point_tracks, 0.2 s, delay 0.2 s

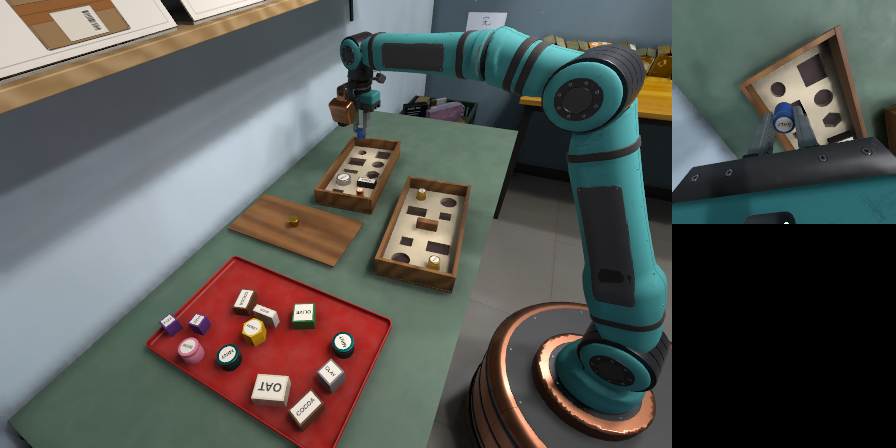R 79 -298 1041, 7 75 66, 80 35 -49, 26. Base. Camera 584, -7 -75 -66
0: (359.3, 89.4, 0.962)
1: (354.1, 126.7, 1.052)
2: (366.5, 129.8, 1.030)
base: (0.000, 0.000, 0.000)

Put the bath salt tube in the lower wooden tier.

0: (359.7, 94.9, 0.990)
1: (358.0, 131.5, 1.074)
2: (363.2, 132.9, 1.064)
